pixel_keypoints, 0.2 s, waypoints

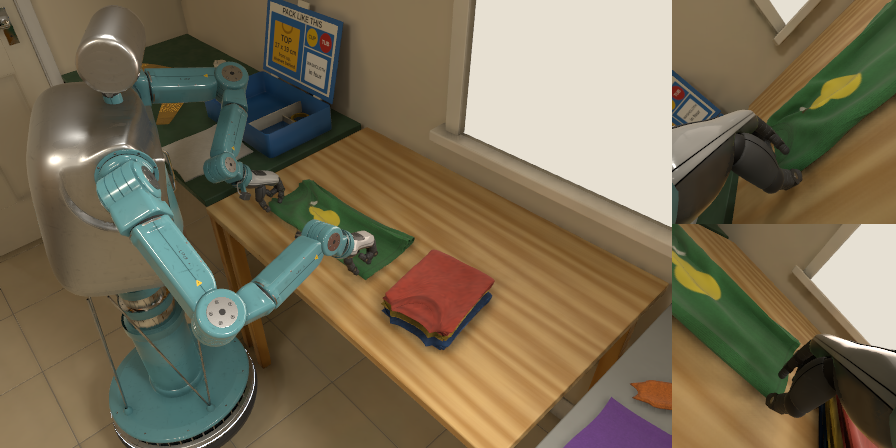R 65 101 1368, 15 71 69, 72 -56 41, 16, tips 15 25 124, 16 68 126, 6 44 74. L -178 -58 1586, 15 70 70, -72 56 -41, 16, tips 15 -25 124, 15 -69 125, 6 -43 74. Base. Camera 989, -7 -77 -64

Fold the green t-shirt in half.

R519513504520571503532555505t500500500i500500500m500500500 L428423504432477503444465505t500500500i500500500m500500501
